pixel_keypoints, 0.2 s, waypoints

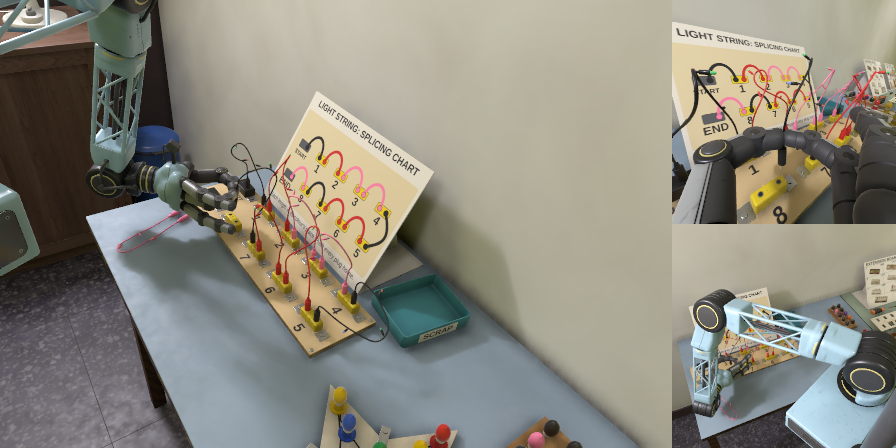R -221 -71 1094, 99 14 4, -6 59 -80, 0, tips 0 -11 159, 30 94 176, 0 7 161, -30 94 176. Base. Camera 751, 9 -79 -61

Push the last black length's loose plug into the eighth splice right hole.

R348449514401455513399462514t500518487i500500500m500472478r500500500 B500500500
